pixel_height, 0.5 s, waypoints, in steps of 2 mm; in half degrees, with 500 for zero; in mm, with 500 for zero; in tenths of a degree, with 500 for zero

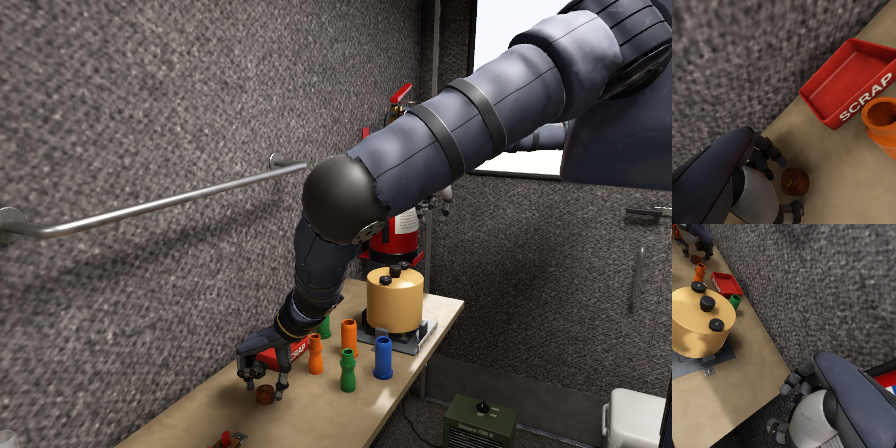R 241 328 1197, 0 100 1, -100 0 -2, 19, tips 15 23 124, 15 70 125, 6 43 74, -9 40 66, -21 39 60. L -138 518 753, -9 98 -15, 88 0 -48, 29, tips 15 -17 124, 15 -77 125, 6 -44 74, -10 -40 66, -21 -39 60. Base. Camera 1305, 0 27 96, 100 2 0

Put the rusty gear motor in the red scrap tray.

R431217489500500500499t500500500i500500500m500500499r500500500l499500500 L263389391500500500494t500498500i500502500m500500500r500500500l500500500 B500500500
